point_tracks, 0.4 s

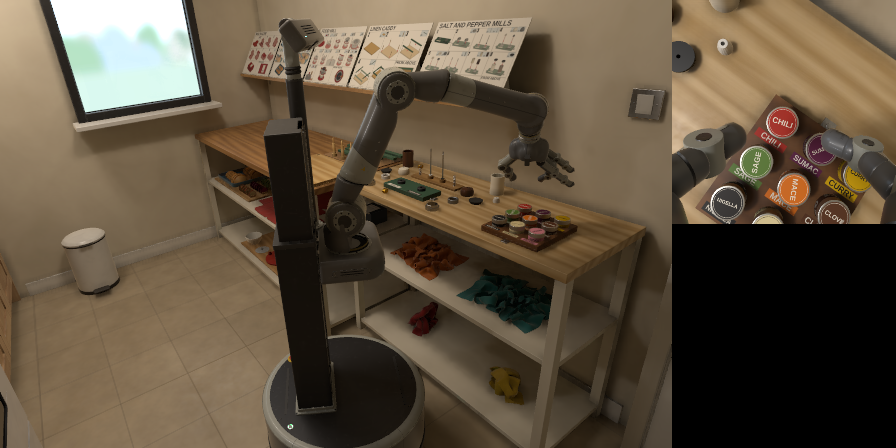R 624 -152 1450, 28 60 75, 91 8 -41, 62, tips 0 -43 168, 30 124 157, 0 42 171, -30 125 157. Base. Camera 675, -8 -90 -42
0: (527.6, 149.8, 1.360)
1: (512.5, 175.9, 1.467)
2: (539.8, 176.9, 1.433)
3: (0.000, -0.043, 0.168)
4: (0.030, 0.124, 0.157)
5: (0.000, 0.042, 0.171)
6: (-0.030, 0.125, 0.157)
base: (0.000, 0.000, 0.000)

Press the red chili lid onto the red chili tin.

0: (522.8, 150.4, 1.306)
1: (509.3, 175.3, 1.417)
2: (537.1, 177.9, 1.377)
5: (0.000, 0.041, 0.171)
